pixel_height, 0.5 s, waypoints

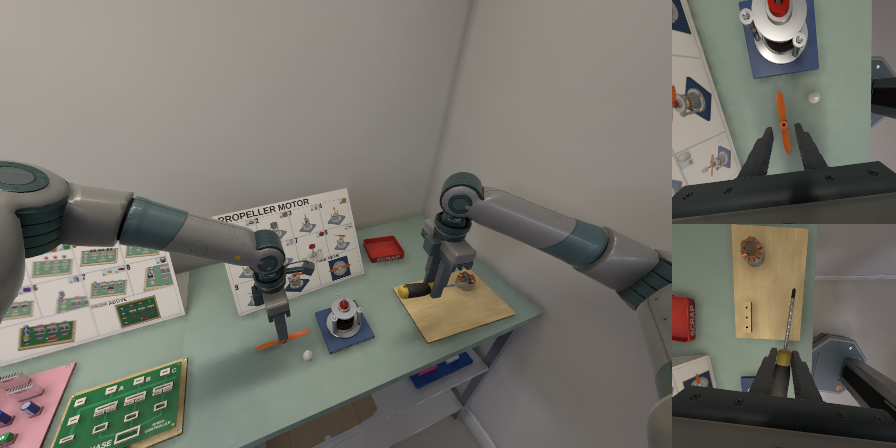R 238 499 443, 0 100 0, 21 0 -98, 26. L -142 607 404, 0 100 0, 36 0 -93, 40. Base. Camera 667, 0 57 82, 100 0 0

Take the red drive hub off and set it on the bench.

R432286168500500500490 L301298154500500500500 B500500500
